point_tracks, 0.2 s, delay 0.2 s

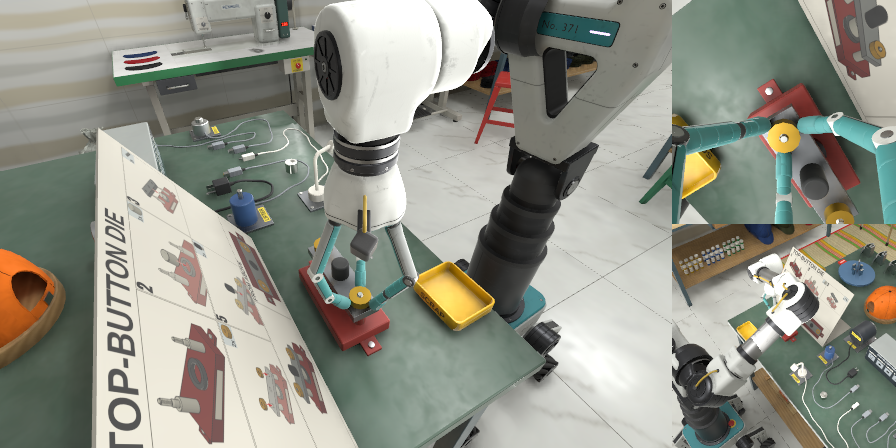R 32 94 448, 2 76 65, -83 -35 43, 29, tips 0 -21 200, 18 11 200, -18 10 200. Base. Camera 444, -2 -76 -65
0: (361.8, 225.9, 0.370)
1: (375.2, 302.1, 0.438)
2: (343.7, 286.0, 0.459)
3: (0.000, -0.021, 0.200)
4: (0.018, 0.011, 0.200)
5: (-0.018, 0.010, 0.200)
base: (0.000, 0.000, 0.000)

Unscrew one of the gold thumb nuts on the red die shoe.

0: (361.4, 226.5, 0.370)
1: (368.5, 299.2, 0.442)
2: (349.7, 289.7, 0.455)
3: (0.000, 0.001, 0.191)
4: (-0.010, -0.005, 0.188)
5: (0.010, -0.005, 0.187)
